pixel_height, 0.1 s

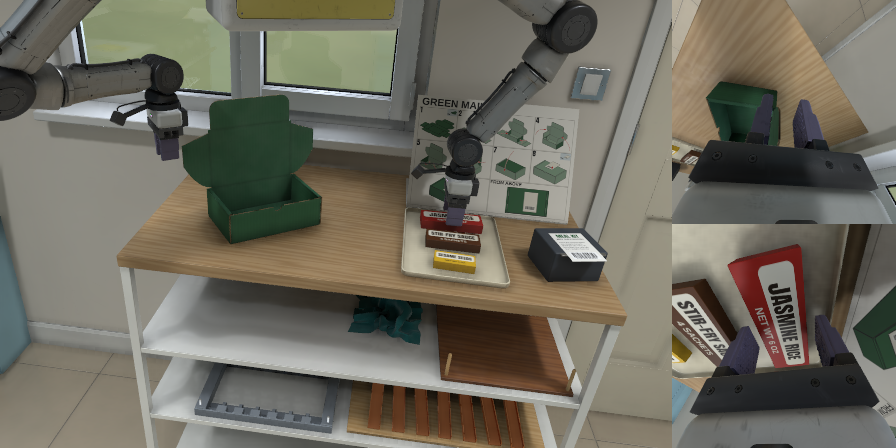R 328 619 1219, 0 100 0, 10 0 100, 70. L -350 477 1169, 0 100 0, -51 0 86, 28. Base. Camera 659, 3 48 88, 100 -6 0

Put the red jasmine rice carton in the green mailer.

R451219021500500500499 L166150183
